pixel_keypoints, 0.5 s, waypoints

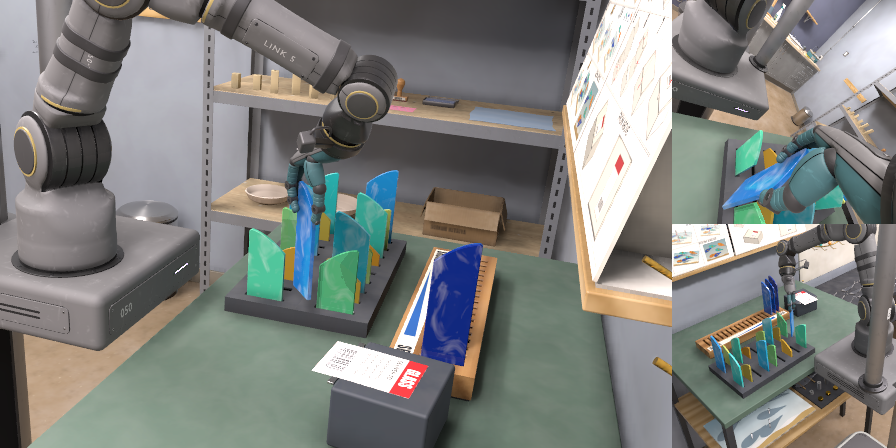R -43 -20 1000, -8 94 33, -53 -33 79, 42, tips 12 12 105, 17 59 104, 4 74 106. Base. Camera 498, 8 -94 -34

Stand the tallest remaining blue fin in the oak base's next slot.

R496361447488501451492484448t499515498i500501500m500485498 B500500500
